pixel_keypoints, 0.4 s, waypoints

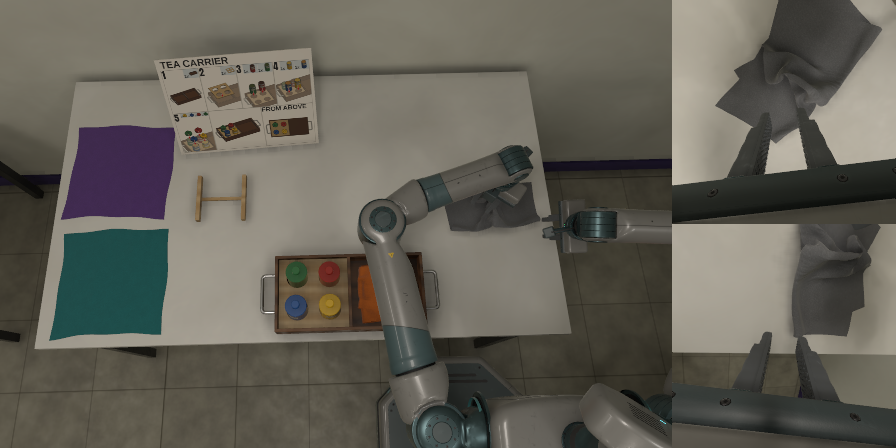R 579 10 1396, -1 3 100, -4 -100 3, 33. L 404 -55 1413, 0 31 95, 81 55 -18, 35. Base. Camera 1417, 0 -32 -95

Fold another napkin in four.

R724476515706506509704478515 L643458502637494500627469504 B500500500
